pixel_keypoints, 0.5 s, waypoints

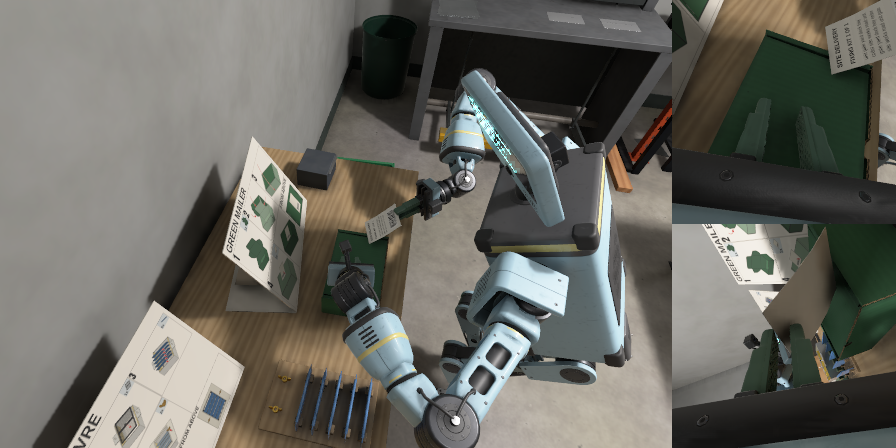R 175 -29 1115, -88 42 -22, 14 68 72, 13. L 37 100 1072, 1 -24 97, 100 6 0, 25. Base. Camera 1833, 2 -65 -76

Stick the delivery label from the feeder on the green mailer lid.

R598443510562463510563475510 L515579511522555510505553510 B500500500
